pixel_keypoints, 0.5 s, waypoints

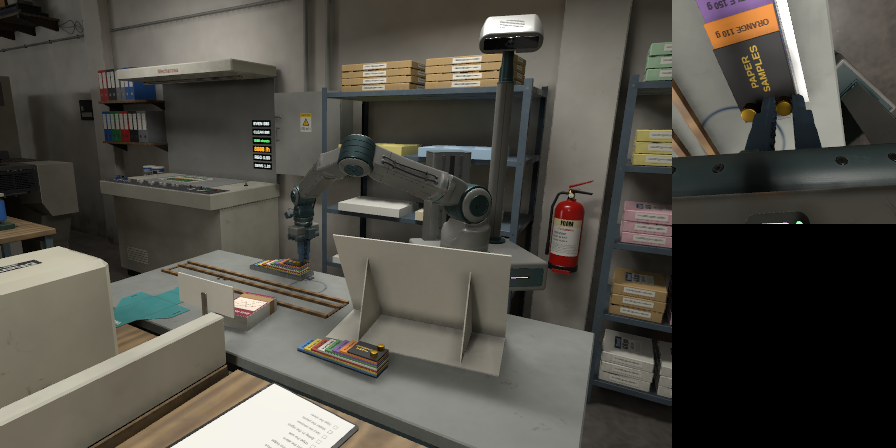R -114 120 1566, 0 97 23, 68 -17 72, 14. Base. Camera 539, 1 -97 -23

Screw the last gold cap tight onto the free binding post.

R467500500463551497472547502 B500500500
